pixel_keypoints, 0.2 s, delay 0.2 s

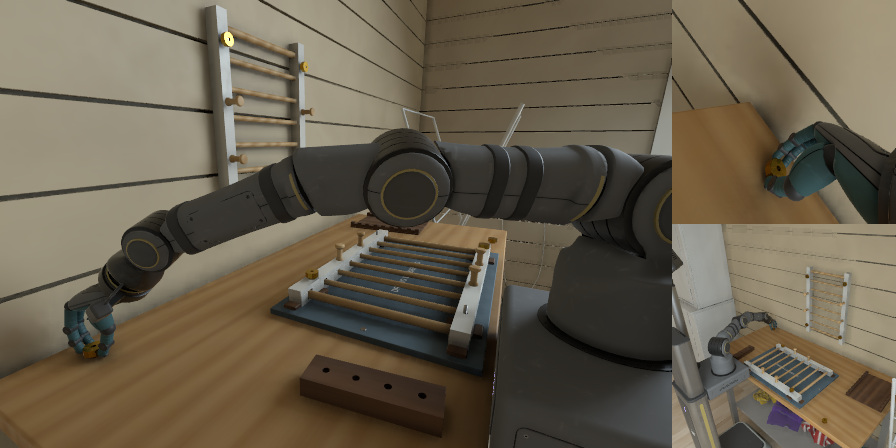R -357 179 483, -15 95 28, -95 -22 23, 21, tips 12 21 104, 20 54 106, 5 55 105. Base. Camera 309, 0 -97 -24

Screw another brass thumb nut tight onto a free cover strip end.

R248529477260649482246640476t501507498i499494499m500499499 B500500500
